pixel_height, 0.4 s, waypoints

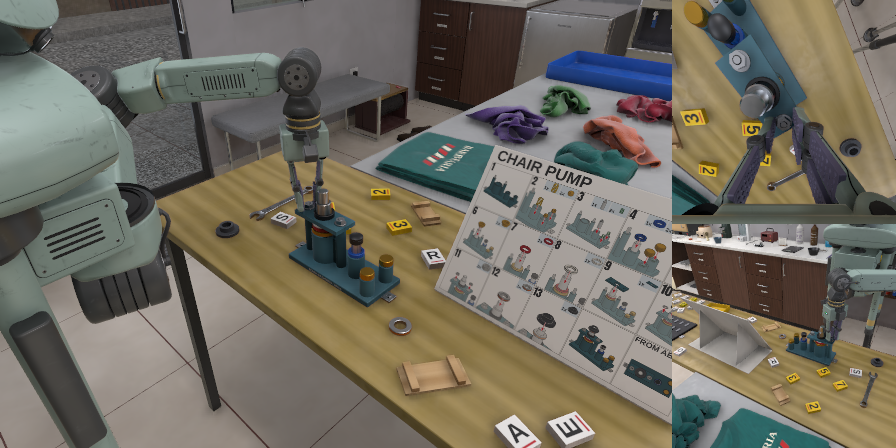R -66 464 817, 0 100 0, -98 0 -21, 22. Base. Camera 598, -1 54 84, 100 2 0

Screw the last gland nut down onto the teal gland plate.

R307196135500423500487 B500500500
